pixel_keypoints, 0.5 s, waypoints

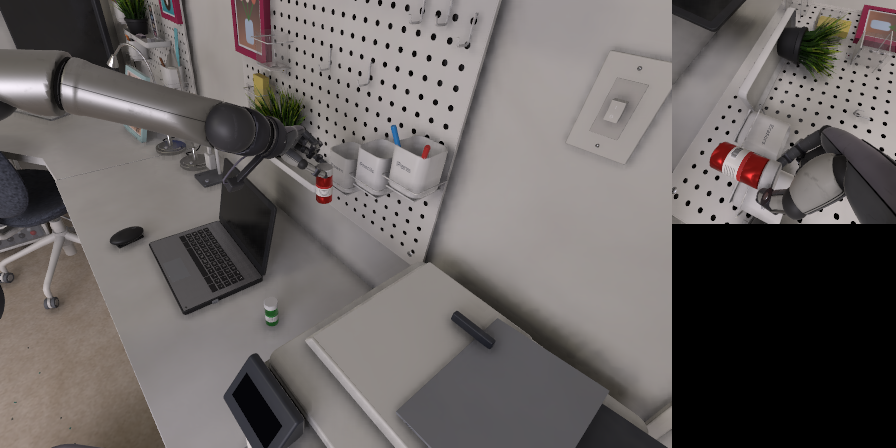R -26 -107 671, 76 48 43, -1 -65 76, 18, tips 13 16 105, 13 56 105, 5 38 53, -9 36 47. Camera 744, 7 -79 -61

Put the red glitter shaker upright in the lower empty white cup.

R457274544508337549508330531t501515497i502487496m500499501r500499500
